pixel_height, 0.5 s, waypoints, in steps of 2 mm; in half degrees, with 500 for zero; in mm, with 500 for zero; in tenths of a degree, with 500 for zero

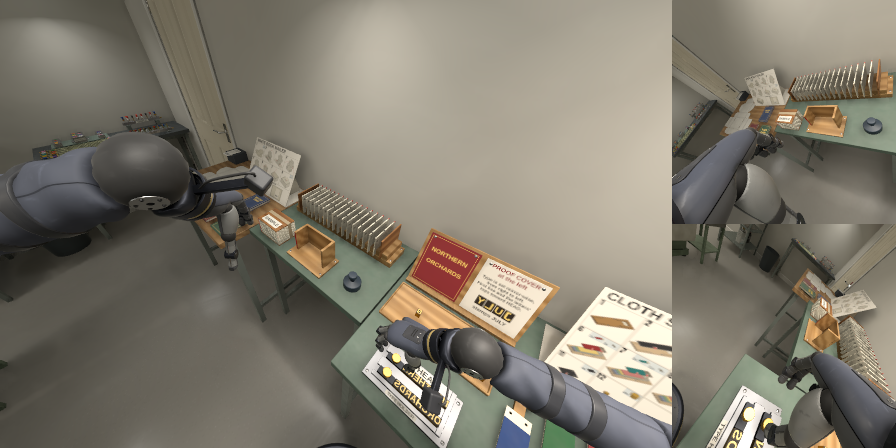R 143 590 208, 0 100 0, -71 0 70, 53, tips 15 13 124, 24 81 125, 6 81 125, -10 40 66, -22 39 60. L -182 298 307, 0 100 0, 10 0 -100, 96, tips 15 12 123, 21 -106 124, 4 -106 125, -13 -107 122, -28 -104 102. Base. Camera 1618, 0 65 76, 100 0 0

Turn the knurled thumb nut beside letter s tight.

done
